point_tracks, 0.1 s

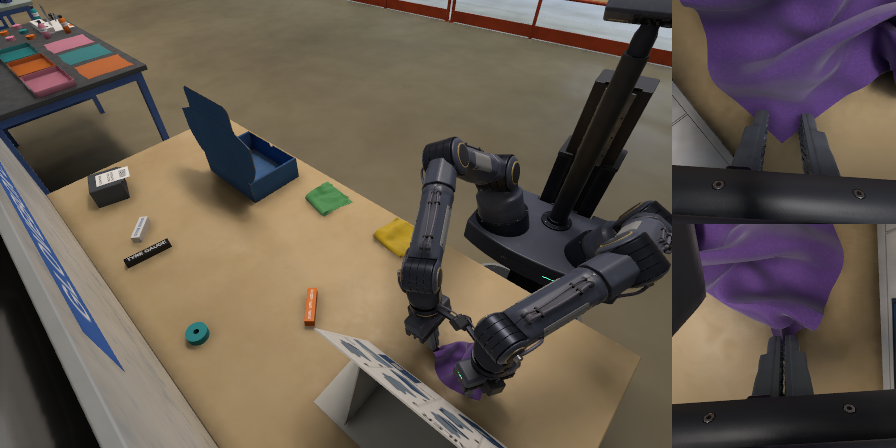R 230 281 899, 25 79 56, -70 55 -45, 2. L 307 362 831, 7 71 70, 96 -23 15, 26. Base. Camera 1675, -6 -71 -70
0: (425.9, 308.0, 0.832)
1: (434.6, 338.2, 0.904)
2: (429.1, 344.6, 0.894)
10: (486.3, 363.1, 0.747)
11: (484.0, 384.9, 0.834)
12: (465.1, 391.0, 0.828)
base: (0.000, 0.000, 0.000)

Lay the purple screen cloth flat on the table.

0: (425.9, 308.0, 0.832)
1: (434.3, 338.5, 0.904)
2: (429.4, 344.3, 0.895)
10: (485.4, 364.0, 0.752)
11: (483.5, 385.8, 0.839)
12: (464.6, 391.9, 0.832)
